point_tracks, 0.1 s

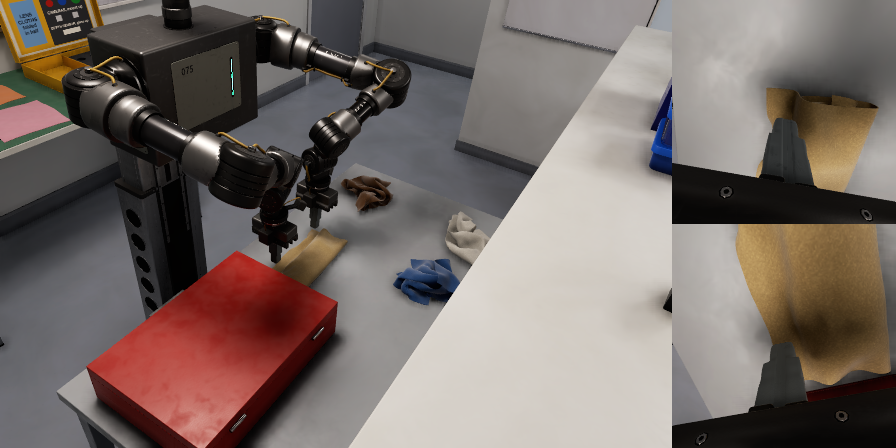R -157 87 1347, -4 78 63, 83 38 -41, 0. L -61 -3 1478, -8 81 58, 83 38 -41, 0. Base. Camera 941, 7 -80 -60
0: (273.4, 220.4, 1.272)
1: (271.9, 254.7, 1.351)
2: (277.8, 257.8, 1.343)
10: (316.5, 186.3, 1.408)
11: (316.7, 223.3, 1.473)
12: (311.0, 220.6, 1.482)
base: (0.000, 0.000, 0.000)

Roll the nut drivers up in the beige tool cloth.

0: (272.0, 226.8, 1.283)
1: (270.6, 260.4, 1.363)
2: (276.6, 263.5, 1.354)
10: (315.4, 191.5, 1.421)
11: (315.6, 228.0, 1.487)
12: (310.0, 225.3, 1.495)
